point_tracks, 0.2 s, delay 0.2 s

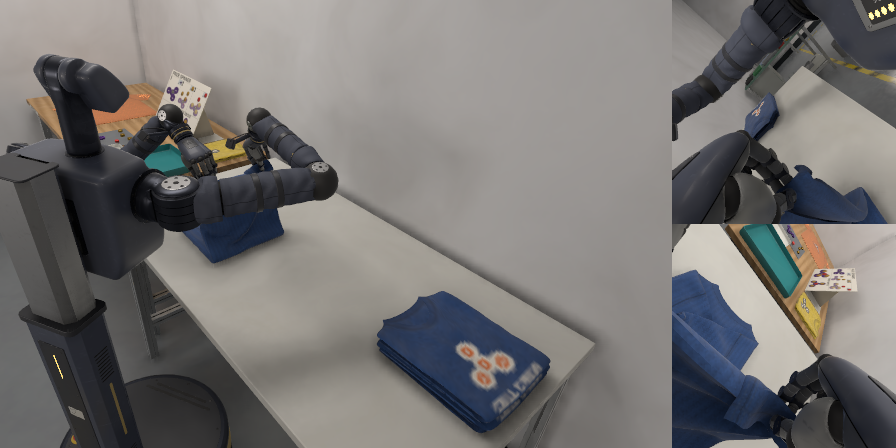R -246 -186 1492, 24 73 64, -61 -40 68, 3, tips 16 41 123, 21 60 125, 4 58 125, -13 55 122, -28 55 109. L -404 -121 1372, 19 88 44, -63 -23 74, 0, tips 16 -43 122, 19 -60 126, 4 -58 125, -12 -53 122, -27 -55 109. Base. Camera 876, 5 -85 -52
0: (246.2, 134.6, 1.414)
1: (261.4, 167.0, 1.484)
2: (257.9, 164.8, 1.500)
3: (0.016, 0.041, 0.123)
4: (0.021, 0.060, 0.125)
5: (0.004, 0.058, 0.125)
6: (-0.013, 0.055, 0.122)
7: (-0.028, 0.055, 0.109)
10: (186.9, 144.4, 1.320)
11: (198.8, 181.9, 1.380)
12: (201.6, 183.1, 1.365)
13: (0.016, -0.043, 0.122)
14: (0.019, -0.060, 0.126)
15: (0.004, -0.058, 0.125)
16: (-0.012, -0.053, 0.122)
17: (-0.027, -0.055, 0.109)
base: (0.000, 0.000, 0.000)

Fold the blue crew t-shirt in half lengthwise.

0: (248.1, 134.9, 1.410)
1: (263.0, 167.3, 1.481)
2: (260.0, 165.3, 1.494)
3: (0.019, 0.068, 0.109)
4: (0.020, 0.042, 0.118)
5: (0.004, 0.048, 0.121)
6: (-0.012, 0.053, 0.121)
7: (-0.027, 0.055, 0.109)
10: (188.3, 144.6, 1.317)
11: (200.2, 182.3, 1.377)
12: (202.9, 183.4, 1.362)
13: (0.019, -0.069, 0.108)
14: (0.020, -0.040, 0.117)
15: (0.004, -0.049, 0.121)
base: (0.000, 0.000, 0.005)
